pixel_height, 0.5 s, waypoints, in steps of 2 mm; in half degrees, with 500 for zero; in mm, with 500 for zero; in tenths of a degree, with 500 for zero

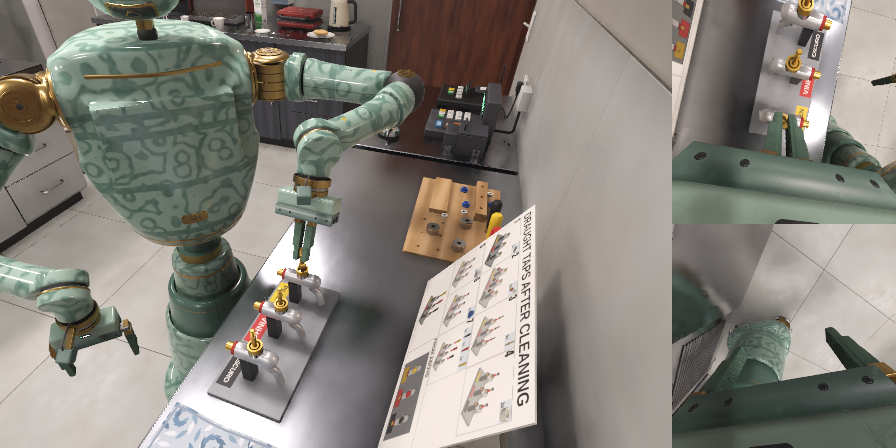R -470 738 475, 0 100 0, -90 0 -43, 110. L -54 507 558, -14 92 -36, -94 0 34, 7. Base. Camera 1561, 1 61 79, 100 -2 0

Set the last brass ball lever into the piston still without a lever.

R103357411 L301259519500519500493 B500500500
